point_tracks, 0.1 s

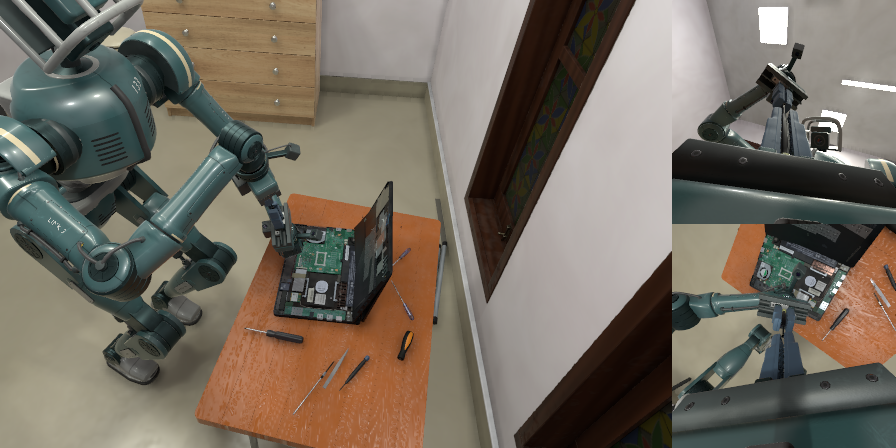R -151 -55 1006, 8 43 90, 54 74 -40, 4. L -143 -33 1057, -9 -43 -90, -13 -89 44, 9. Base. Camera 1069, 5 -70 -71
0: (252.2, 168.1, 0.898)
1: (262.9, 193.9, 1.011)
2: (268.1, 201.7, 1.001)
10: (282.4, 230.5, 1.165)
11: (272.1, 203.0, 1.063)
12: (272.9, 214.0, 1.051)
base: (0.000, 0.000, 0.000)

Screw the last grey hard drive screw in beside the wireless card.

0: (252.2, 168.1, 0.898)
1: (261.8, 192.3, 1.013)
2: (269.2, 203.4, 0.999)
10: (282.4, 230.4, 1.165)
11: (272.2, 204.7, 1.061)
12: (272.8, 212.3, 1.053)
base: (0.000, 0.000, -0.001)
